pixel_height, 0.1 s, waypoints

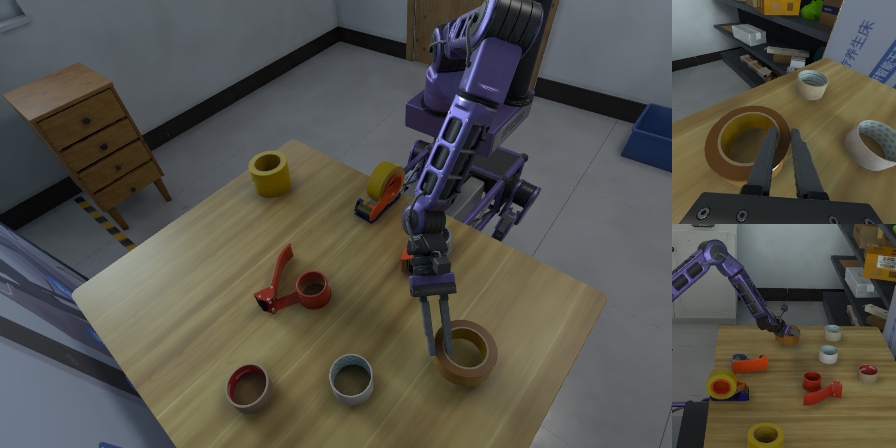R 117 709 311, 3 57 -82, -100 0 -4, 19. Camera 780, -8 74 67, 99 11 0

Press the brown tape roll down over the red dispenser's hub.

R406317121499512500481
